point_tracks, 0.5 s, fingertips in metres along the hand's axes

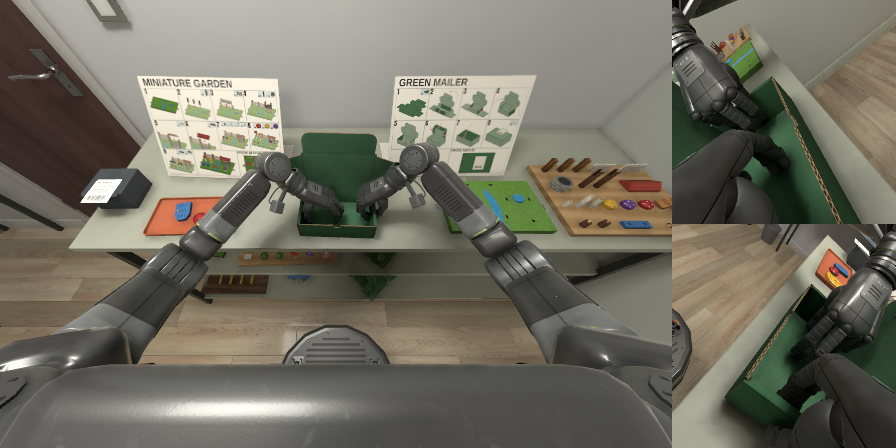R 105 -25 672, 10 54 84, -99 6 8, 5, tips 16 33 124, 23 54 124, 6 53 124, -10 43 56, -22 42 51. L -39 -17 679, 3 55 83, -100 1 3, 63, tips 15 -8 125, 24 -86 126, 6 -86 126, -10 -41 66, -21 -39 60. Base. Head 0 55. Camera 1381, 0 -55 -84
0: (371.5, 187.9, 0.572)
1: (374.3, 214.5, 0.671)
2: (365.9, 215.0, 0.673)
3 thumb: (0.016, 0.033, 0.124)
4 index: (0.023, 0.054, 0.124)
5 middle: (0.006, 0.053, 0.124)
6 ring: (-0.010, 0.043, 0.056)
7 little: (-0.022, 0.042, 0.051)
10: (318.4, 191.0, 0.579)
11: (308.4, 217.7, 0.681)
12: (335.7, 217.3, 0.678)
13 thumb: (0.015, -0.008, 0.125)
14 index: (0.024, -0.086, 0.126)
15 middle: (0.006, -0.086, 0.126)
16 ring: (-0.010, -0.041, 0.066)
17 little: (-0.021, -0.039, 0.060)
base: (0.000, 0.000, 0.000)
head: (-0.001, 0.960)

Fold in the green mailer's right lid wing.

0: (371.4, 187.8, 0.575)
1: (373.4, 214.3, 0.674)
2: (366.7, 214.7, 0.676)
3 thumb: (0.016, 0.045, 0.120)
4 index: (0.022, 0.050, 0.123)
5 middle: (0.006, 0.048, 0.122)
7 little: (-0.021, 0.042, 0.051)
10: (320.3, 194.7, 0.591)
11: (308.6, 220.0, 0.691)
12: (335.4, 220.2, 0.692)
13 thumb: (0.016, -0.007, 0.124)
15 middle: (0.006, -0.085, 0.126)
16 ring: (-0.010, -0.041, 0.065)
